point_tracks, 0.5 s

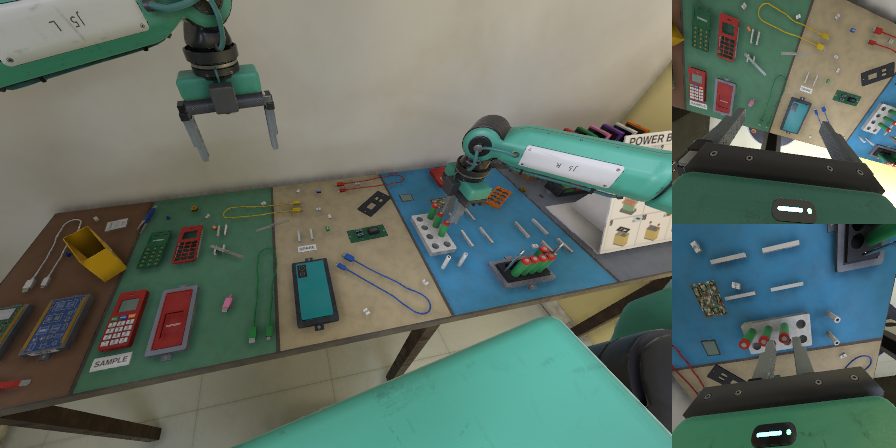R 294 -27 656, -1 68 73, 19 72 -67, 25. L -171 -138 458, 0 69 73, 94 -24 23, 110. Base. Camera 559, 0 -68 -73
0: (467.8, 174.0, 0.568)
1: (445.6, 206.6, 0.671)
2: (454.2, 218.7, 0.641)
10: (216.5, 70.6, 0.370)
11: (275.3, 139.7, 0.472)
12: (200.3, 152.3, 0.443)
base: (0.000, 0.000, 0.000)

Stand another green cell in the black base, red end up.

0: (465.7, 179.0, 0.578)
1: (444.0, 210.3, 0.681)
2: (452.4, 222.4, 0.651)
10: (216.3, 70.6, 0.370)
11: (275.2, 139.7, 0.472)
12: (200.3, 152.3, 0.443)
base: (0.000, 0.000, 0.001)
